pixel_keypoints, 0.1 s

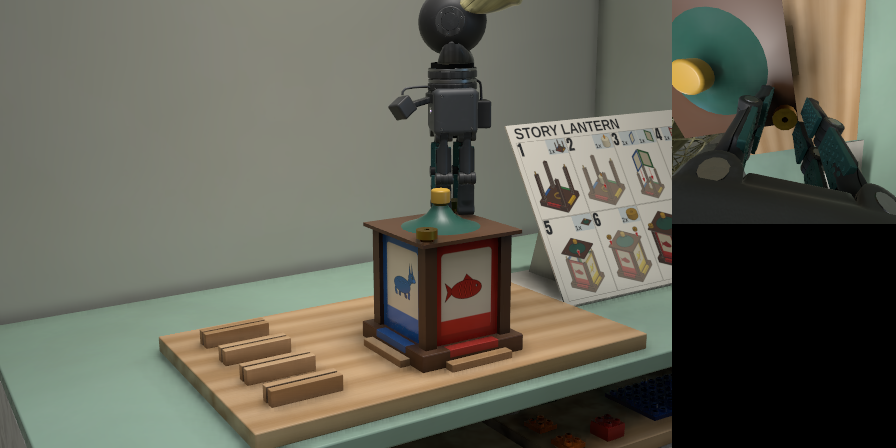R 156 -35 1166, 3 97 22, -1 -22 98, 35. Camera 430, -3 -97 -22

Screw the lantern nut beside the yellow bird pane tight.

R614322500619462500609451500
